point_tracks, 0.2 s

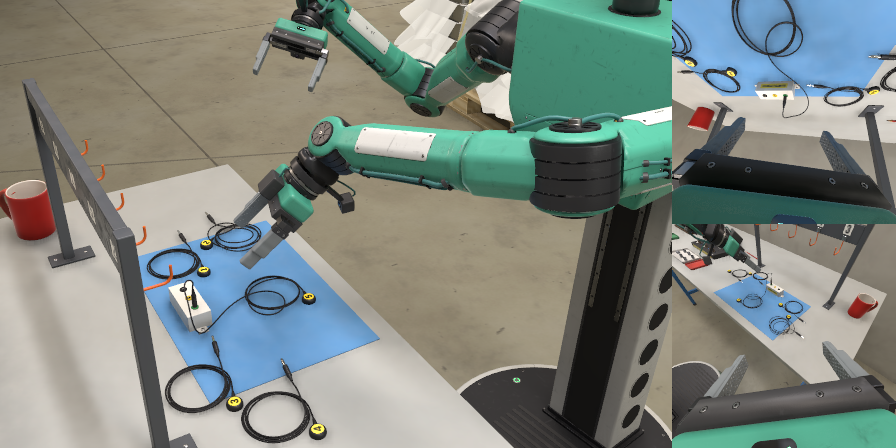R -107 -307 1526, -32 88 -35, -95 -31 8, 110. L -141 23 1152, -70 67 25, 19 51 -84, 110. Camera 1615, 0 -86 -51
0: (302.5, 29.5, 1.568)
1: (313.0, 84.5, 1.521)
2: (254.0, 66.2, 1.531)
10: (297.5, 185.3, 1.123)
11: (249.1, 260.7, 1.098)
12: (241.4, 217.0, 1.207)

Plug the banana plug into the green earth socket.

0: (302.5, 29.6, 1.568)
1: (313.0, 84.5, 1.521)
2: (254.0, 66.2, 1.531)
10: (297.8, 183.8, 1.121)
11: (249.6, 259.4, 1.097)
12: (241.9, 215.7, 1.206)
